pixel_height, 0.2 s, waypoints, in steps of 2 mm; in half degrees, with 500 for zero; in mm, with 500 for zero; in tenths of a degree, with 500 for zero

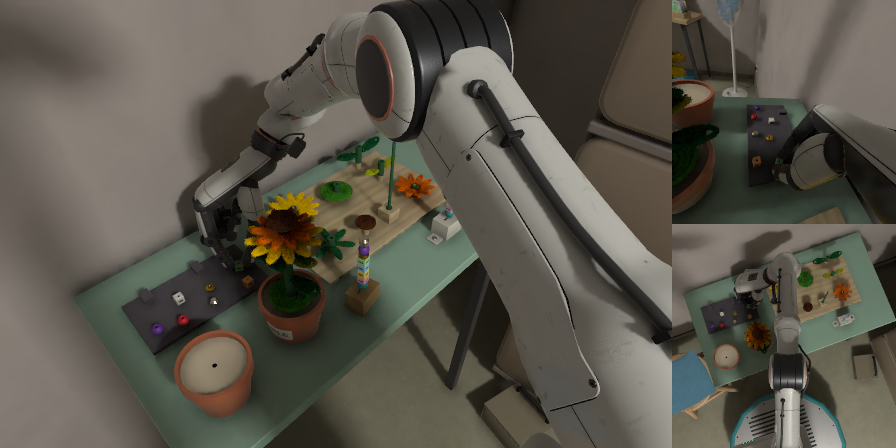R -182 578 558, 6 94 -33, -98 0 -18, 1, tips 21 50 177, 22 82 179, 9 62 105, -14 57 93, -31 55 84. Base. Camera 1368, -1 67 74, 100 2 0

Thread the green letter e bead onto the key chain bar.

R236257395500500500499t501504498i501494498m500500500r500500500l501500500 B500500500
